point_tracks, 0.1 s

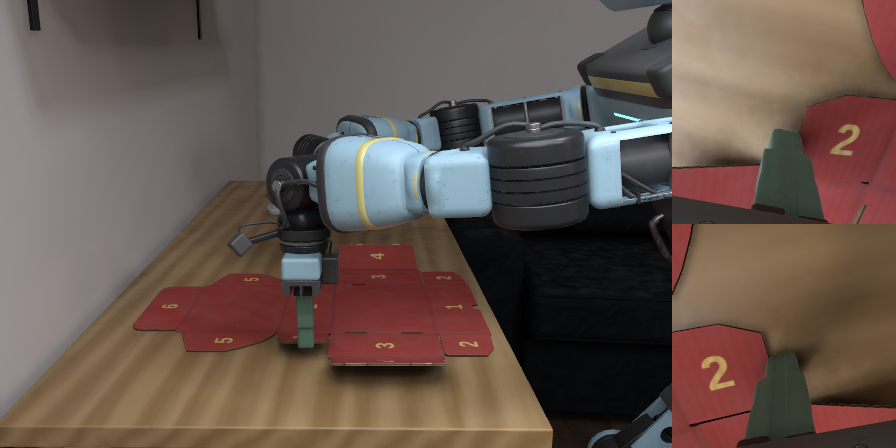R -30 77 1315, 1 95 31, 3 -31 95, 0. L -40 152 943, 2 98 18, 4 -18 98, 0. Base. Camera 404, -1 -97 -24
0: (317.8, 202.4, 1.278)
1: (318.6, 266.3, 1.305)
2: (319.2, 262.3, 1.324)
10: (302.9, 248.7, 0.922)
11: (305.6, 334.1, 0.953)
12: (304.4, 339.1, 0.933)
base: (0.000, 0.000, 0.000)

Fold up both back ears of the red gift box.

0: (317.8, 203.0, 1.277)
1: (318.5, 267.1, 1.303)
2: (319.0, 263.2, 1.322)
10: (303.7, 232.0, 0.926)
11: (306.4, 316.7, 0.960)
12: (305.2, 321.7, 0.941)
